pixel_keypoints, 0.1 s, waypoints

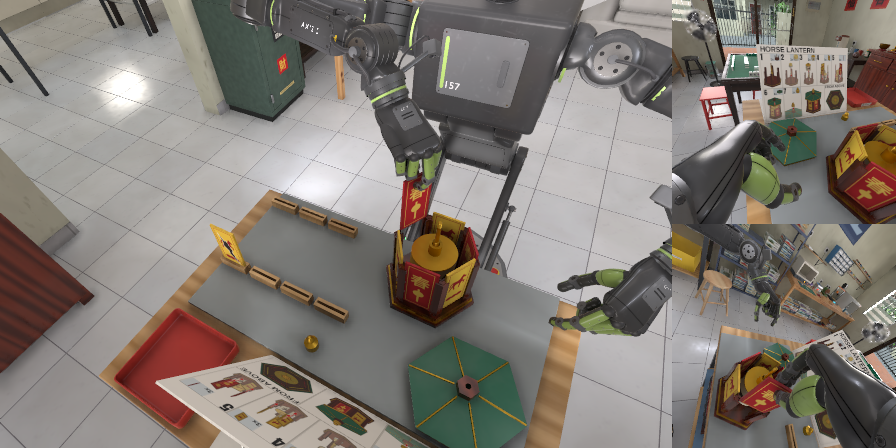R 143 -77 655, 15 69 71, 45 59 -66, 0, tips 15 38 124, 23 52 126, 6 53 125, -10 42 56, -22 41 51. L 356 126 602, -50 26 83, 50 -69 52, 34, tips 15 -13 124, 15 -80 125, 6 -44 74, -10 -40 66, -21 -39 60. Base. Camera 732, -8 -64 -76

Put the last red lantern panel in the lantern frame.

R583347512578433511585442512t501510496i498493498m500495498r500499501l501499501 L813604500727595502720640498t500500500i500499500m500500501r500500500l500500500 B500500500
